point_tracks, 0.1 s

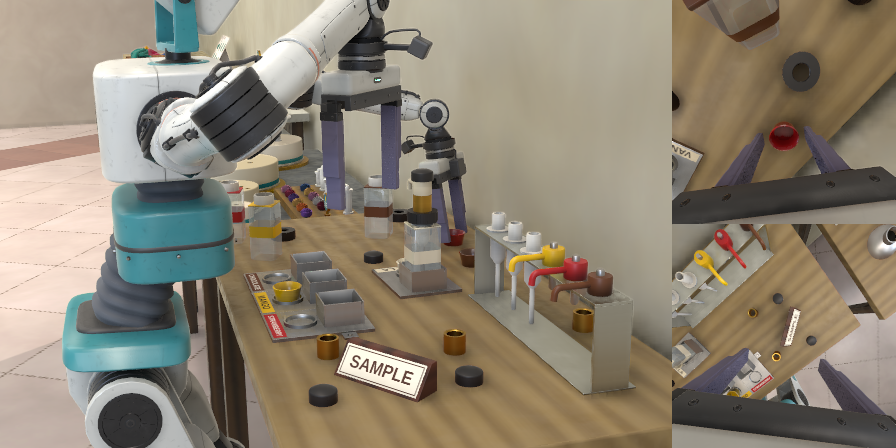R 40 -47 1250, 3 97 26, -56 23 -79, 128. L 252 18 1948, 17 97 16, 53 -23 81, 73. Base. Camera 1364, -3 -97 -25
0: (361.7, 102.0, 1.219)
1: (391.1, 178.6, 1.308)
2: (333.4, 199.9, 1.191)
10: (443.4, 177.0, 1.929)
11: (461.1, 226.5, 1.986)
12: (442.5, 236.7, 1.910)
base: (0.000, 0.000, 0.000)

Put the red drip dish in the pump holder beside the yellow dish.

0: (361.6, 102.1, 1.219)
1: (391.0, 178.7, 1.308)
2: (333.3, 200.1, 1.191)
10: (443.4, 178.4, 1.930)
11: (461.0, 227.8, 1.987)
12: (442.5, 238.1, 1.911)
